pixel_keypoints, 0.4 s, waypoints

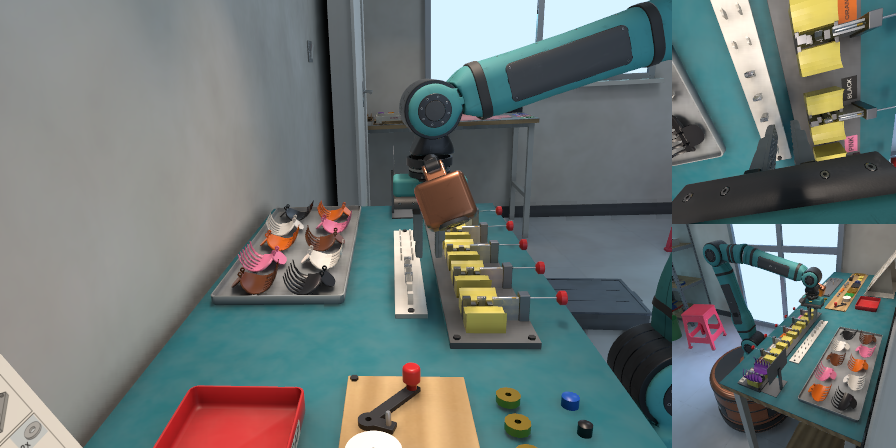R 150 41 841, 4 96 29, 99 -1 -11, 20. Camera 365, -5 -95 -29

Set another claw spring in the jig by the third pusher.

R571439515560546515583545515
